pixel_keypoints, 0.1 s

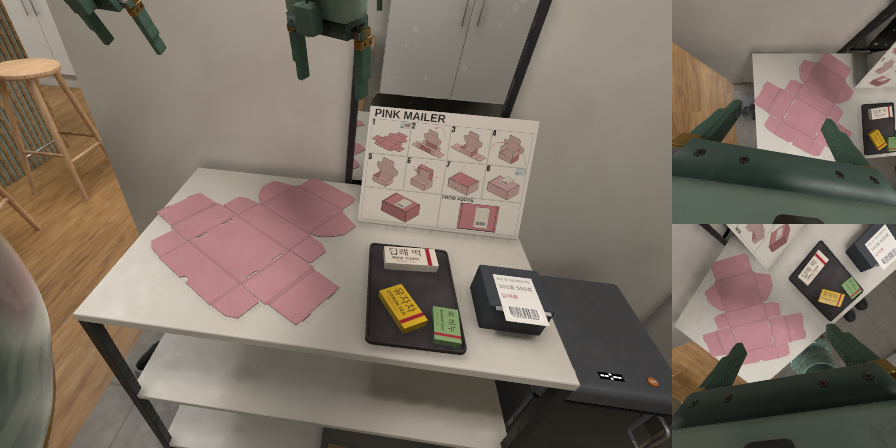R -8 -225 554, 6 68 73, 76 44 -48, 110. L -363 -325 629, 13 43 89, 93 27 -26, 110. Base. Camera 597, 5 -78 -63

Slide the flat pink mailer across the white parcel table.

R487181532 L250147527328254523272238522 B500500500
